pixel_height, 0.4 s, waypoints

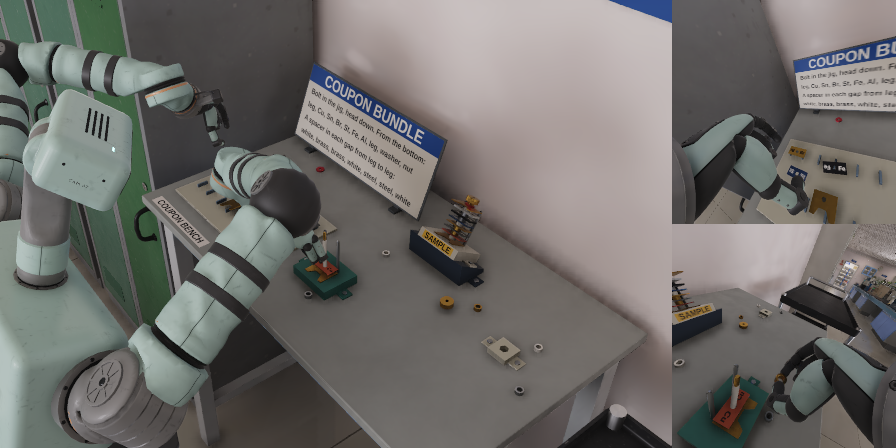R -37 850 1011, 33 91 25, 61 -1 -80, 4, tips 15 27 90, 15 49 91, 6 37 56. L -219 783 1299, 38 93 -2, -4 -1 -100, 35, tips 13 -6 94, 13 -72 95, 5 -36 62. Base. Camera 937, 0 61 79, 100 0 0

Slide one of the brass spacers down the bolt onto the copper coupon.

R316231110501499500496t501503499i501497499m500500499 L225135154500500500501t501500500i500500500m500500500
